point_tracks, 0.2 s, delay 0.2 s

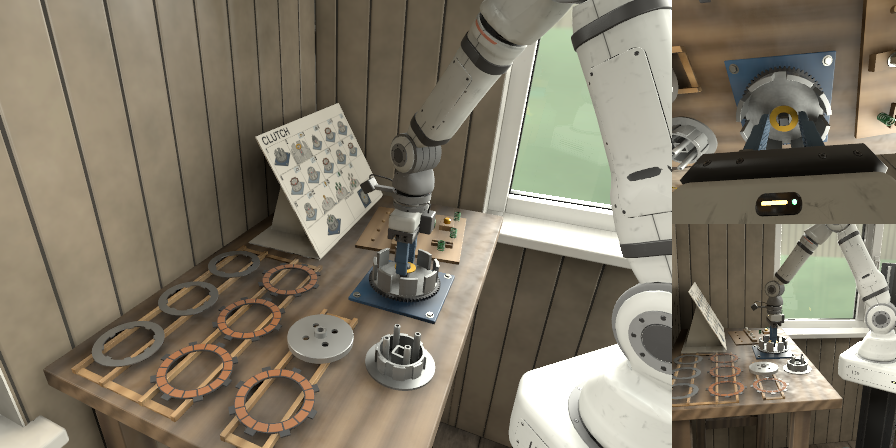R 136 75 866, -1 90 44, 43 -39 81, 41. Base. Camera 507, 1 -90 -44
0: (409.5, 205.3, 0.813)
1: (399.8, 268.8, 0.841)
2: (409.0, 254.3, 0.890)
base: (0.000, 0.000, 0.000)

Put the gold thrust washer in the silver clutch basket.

0: (408.8, 215.9, 0.821)
1: (399.9, 277.0, 0.853)
2: (407.6, 264.6, 0.895)
